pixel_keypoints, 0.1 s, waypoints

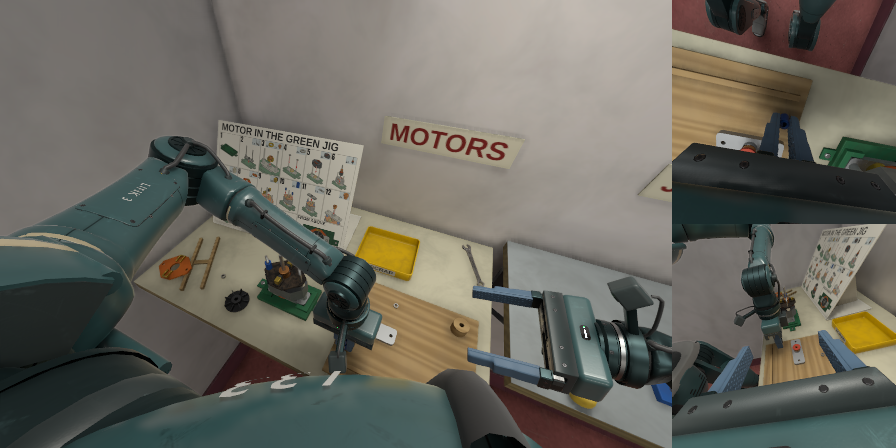R 204 139 366, -87 -5 50, 42 -63 66, 92. L 18 236 514, -1 73 69, -91 -29 30, 13. Base. Head 24 44. Camera 553, 0 -72 -69

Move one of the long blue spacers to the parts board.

R755681502638701502643598502 L510630499499667503518681497 B500500500 E498496
